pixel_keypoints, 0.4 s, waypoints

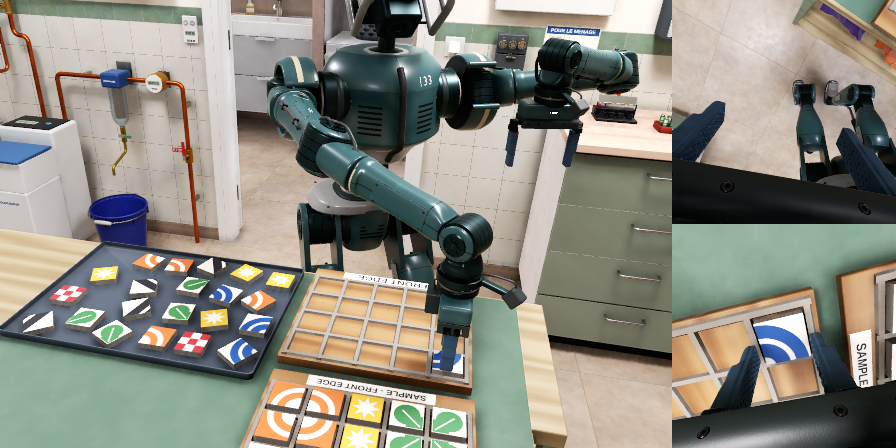R 180 206 900, -4 89 45, -22 43 -87, 50. L 417 -132 1146, -3 89 46, -100 0 -5, 110. Base. Camera 640, 3 -89 -46

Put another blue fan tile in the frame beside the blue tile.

R526574500530650498512686503 L712318500 B500500500
